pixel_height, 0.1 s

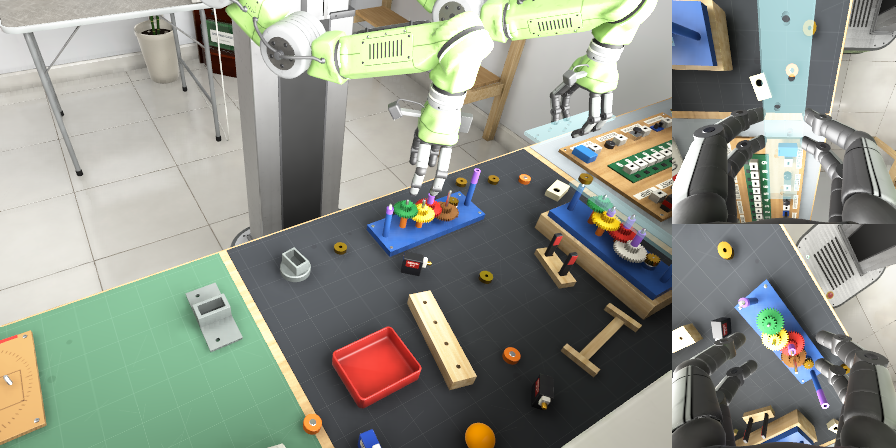R 197 555 733, -5 100 1, 10 0 99, 79, tips 19 -51 147, 18 44 147, -18 46 147, -18 -42 147. L 539 539 914, 0 100 0, -49 0 87, 38, tips 19 26 146, 18 -27 146, -18 -27 146, -18 26 145. Base. Camera 688, 4 69 73, 100 -6 0

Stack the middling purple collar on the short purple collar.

R430169134501453497482t500509500i500489500m500489500r500512500 L571123148500500500485t500478492i500535485m500535485r500467486 B500500500
